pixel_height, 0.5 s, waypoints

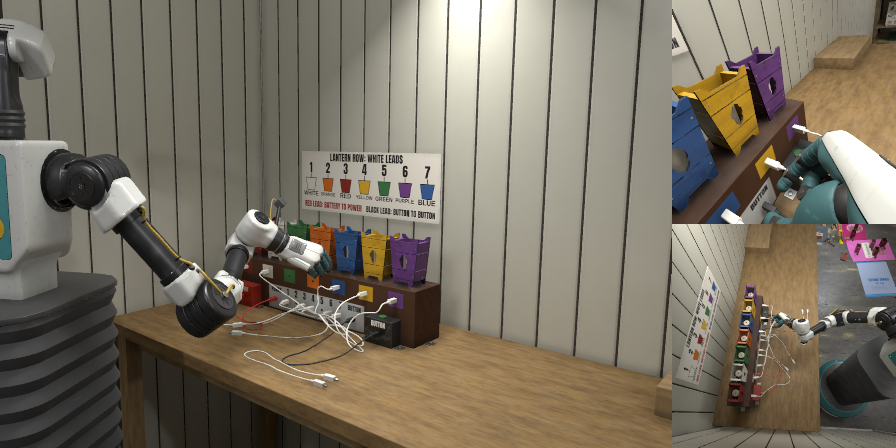R -37 342 1539, 35 70 62, 88 -2 -48, 11, tips 15 29 124, 15 65 125, 6 43 74, -10 40 66, -21 39 59. Base. Camera 530, 0 14 99, 100 0 0

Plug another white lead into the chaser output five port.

R311270175458465497501t500500500i500500500m500500500l500500500 B500500500
